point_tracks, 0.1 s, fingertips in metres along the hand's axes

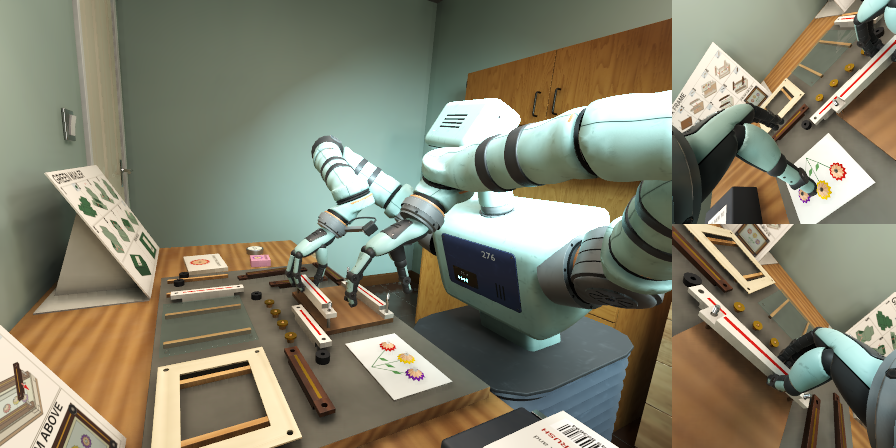R -56 121 655, -6 98 17, -90 2 -44, 15, tips 13 25 104, 18 52 105, 4 53 105. L 66 101 490, -5 98 19, 90 -4 42, 81, tips 13 10 103, 18 -89 104, 3 -90 105. Base. Camera 1131, 5 -98 -19
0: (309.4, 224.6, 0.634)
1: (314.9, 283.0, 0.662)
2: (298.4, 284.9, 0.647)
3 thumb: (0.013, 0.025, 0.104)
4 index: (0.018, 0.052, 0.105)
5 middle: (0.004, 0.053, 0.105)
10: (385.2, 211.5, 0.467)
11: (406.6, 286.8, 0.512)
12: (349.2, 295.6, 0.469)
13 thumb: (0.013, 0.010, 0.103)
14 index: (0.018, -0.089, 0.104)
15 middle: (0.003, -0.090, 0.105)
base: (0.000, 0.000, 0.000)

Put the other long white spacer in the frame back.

0: (308.8, 233.2, 0.636)
1: (311.2, 291.3, 0.662)
2: (301.7, 292.5, 0.653)
3 thumb: (0.015, 0.040, 0.100)
4 index: (0.017, 0.043, 0.101)
5 middle: (0.004, 0.047, 0.103)
10: (384.9, 211.5, 0.467)
11: (406.4, 286.8, 0.512)
12: (349.1, 295.6, 0.469)
